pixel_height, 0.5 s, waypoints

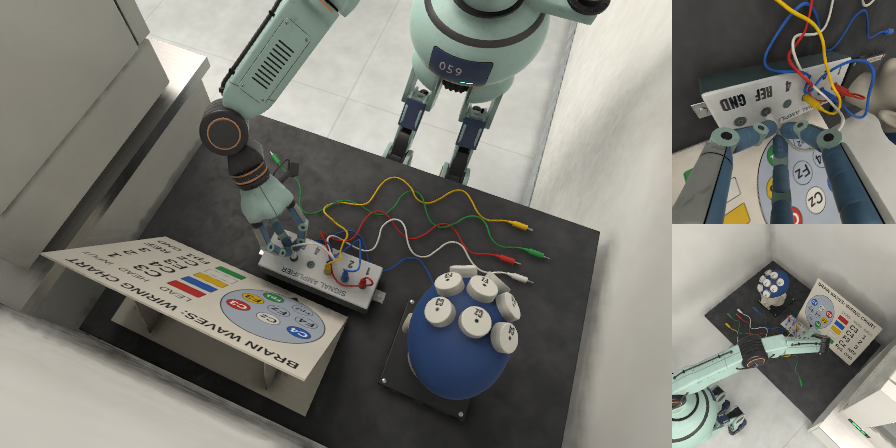R -89 744 297, 35 80 -49, 43 -60 -68, 7, tips 0 -18 147, 8 0 144, -8 0 144. Base. Camera 839, -1 91 42, 100 1 0

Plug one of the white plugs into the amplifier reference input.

R290247089500500500501t500500500i484498491m517497491 B500500500
